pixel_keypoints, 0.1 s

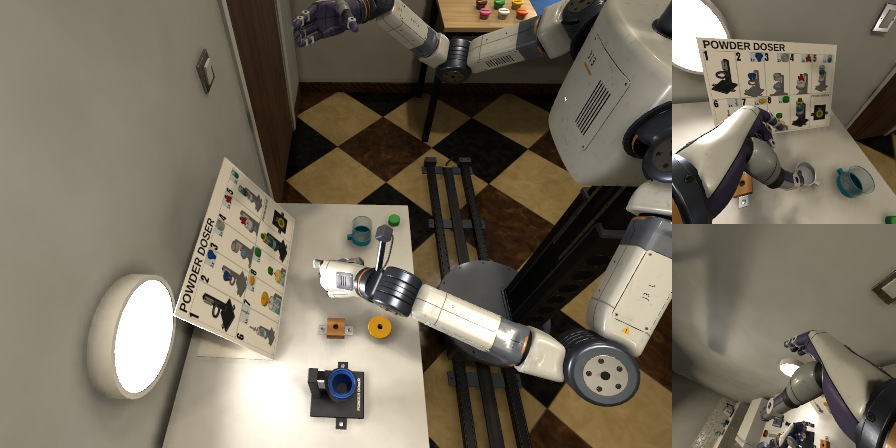R -21 -404 773, -6 75 -66, -100 -3 5, 96, tips 15 -12 123, 21 106 124, 4 106 125, -13 107 122, -28 104 102. L 5 86 859, 1 -11 99, 100 -3 -1, 53, tips 15 0 124, 15 -93 125, 6 -43 74, -10 -40 66, -22 -39 60. Camera 1734, -2 -58 -81

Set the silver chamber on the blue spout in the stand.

R493173500 L494568539516553529486548537t500501500i500500500m500500500r500500500l500500500
